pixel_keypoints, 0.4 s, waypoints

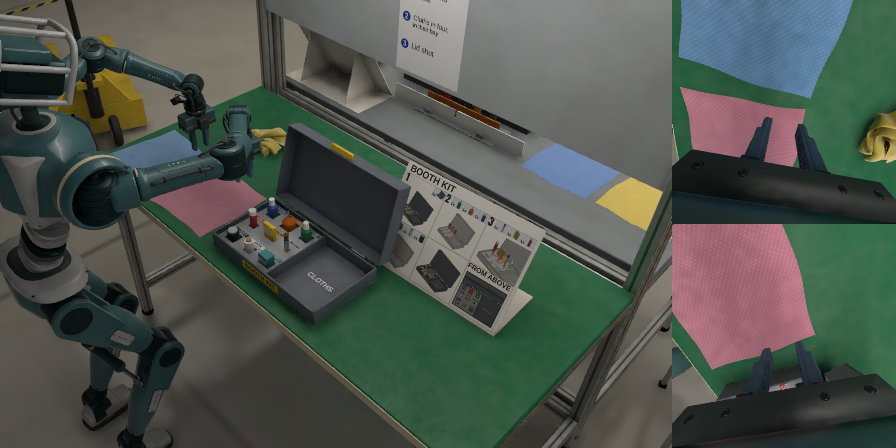R -282 -149 1999, -2 76 65, 79 -39 48, 32. L -440 -259 2121, -2 76 65, 73 -43 53, 33. Base. Camera 2094, 1 -76 -65

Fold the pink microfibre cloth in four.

R417389521414441521425433519 L372347514382389514370398513 B500500500
